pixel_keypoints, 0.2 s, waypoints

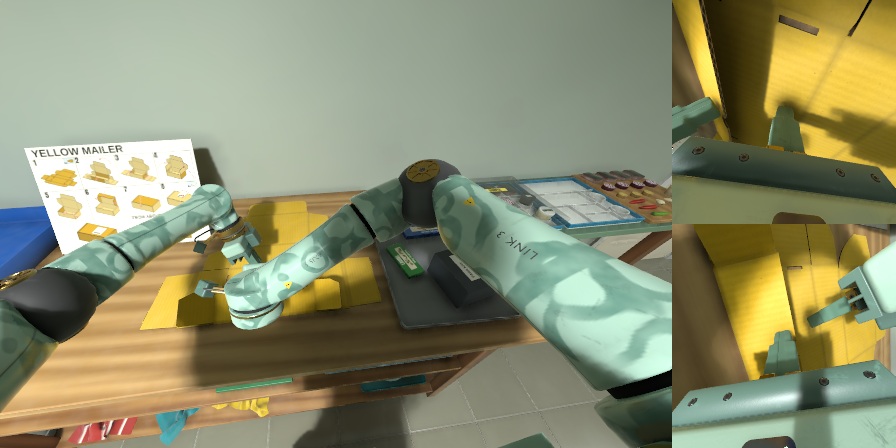R -186 159 528, -32 24 92, -10 -97 22, 0. L -205 122 609, 35 80 49, -13 -48 87, 0. Base. Head -13 42. Camera 518, 0 -74 -67

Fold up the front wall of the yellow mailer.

R422602530423608522423591525 L400517510426564512424574500 B500500500
